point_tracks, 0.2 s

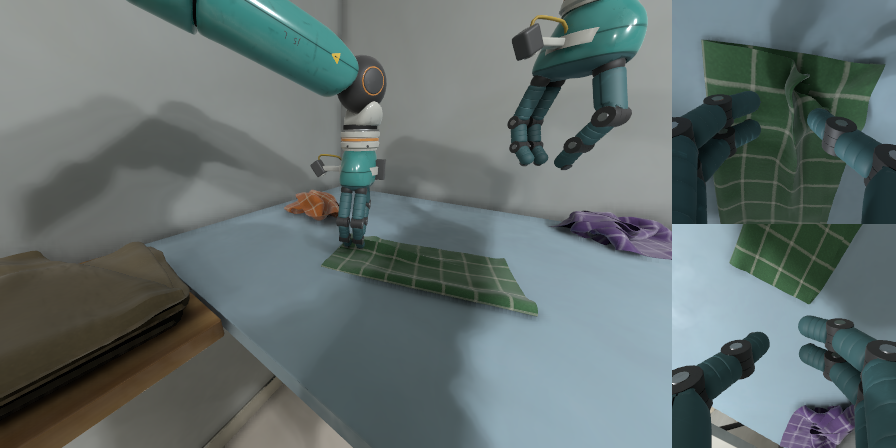R 277 -90 290, 1 93 37, -17 -36 92, 21, tips 0 -19 146, 12 18 147, -12 19 147. L 40 18 411, 1 93 37, 34 -35 87, 34, tips 0 26 146, 12 -25 147, -12 -25 147. Base. Head 10 22. Camera 173, 0 -93 -38
0: (585.3, 39.3, 0.246)
1: (566.0, 154.5, 0.272)
2: (533.1, 152.2, 0.309)
3: (0.000, -0.019, 0.146)
4: (0.012, 0.018, 0.147)
5: (-0.012, 0.019, 0.147)
10: (358.3, 165.8, 0.367)
11: (360.3, 227.3, 0.434)
12: (352.7, 238.8, 0.388)
13: (0.000, 0.026, 0.146)
14: (0.012, -0.025, 0.147)
15: (-0.012, -0.025, 0.147)
base: (0.000, 0.000, 0.000)
head: (0.174, 0.385)

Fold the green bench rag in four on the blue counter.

0: (585.2, 39.7, 0.247)
1: (565.8, 154.7, 0.272)
2: (533.1, 152.4, 0.309)
4: (0.012, 0.019, 0.147)
10: (355.6, 172.5, 0.372)
11: (358.0, 232.3, 0.440)
12: (350.2, 244.2, 0.393)
